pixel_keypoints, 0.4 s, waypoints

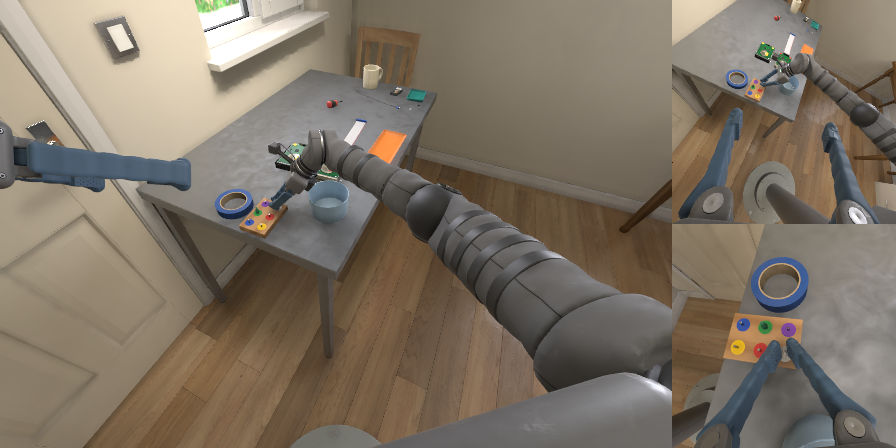R -179 -64 847, -59 48 65, 13 -73 67, 9. L -234 -55 327, 32 -5 94, 95 3 -32, 124. Camera 625, 0 -67 -74

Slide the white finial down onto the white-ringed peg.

R459432502437474496442460507
